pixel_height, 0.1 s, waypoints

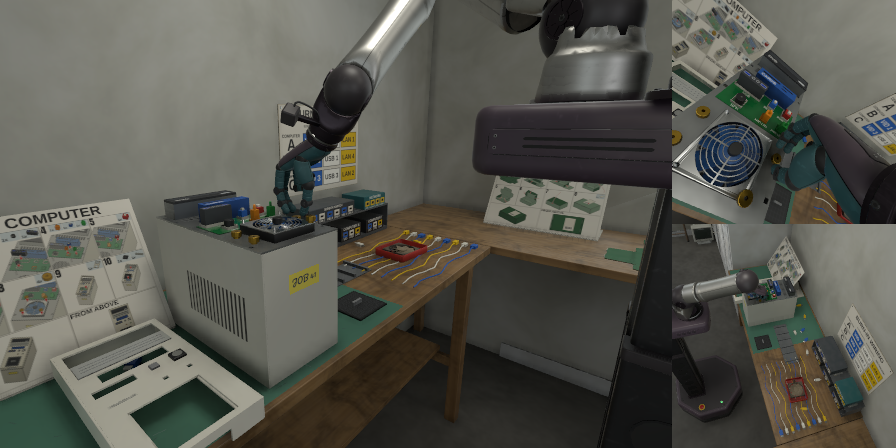R -77 153 682, 0 100 0, -76 0 65, 25, tips 15 27 124, 24 66 126, 6 66 125, -10 40 66, -22 39 59. Base. Camera 422, 0 26 97, 100 0 0

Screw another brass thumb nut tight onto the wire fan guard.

R295214255500501499500t500499500i500500500m500500500r500500500l500500500 B500500500
